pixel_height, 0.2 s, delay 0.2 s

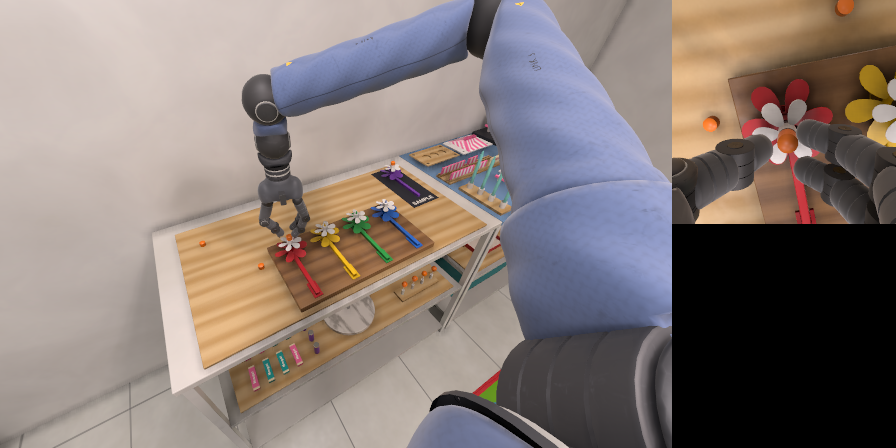R -140 532 580, 0 100 0, 96 0 28, 16, tips 0 -20 177, 15 19 178, -15 19 178. Base. Head -28 41. Camera 660, 0 66 75, 100 0 0

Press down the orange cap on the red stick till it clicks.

R294226132500500500501t500500500i500500500m500500500 B500500500
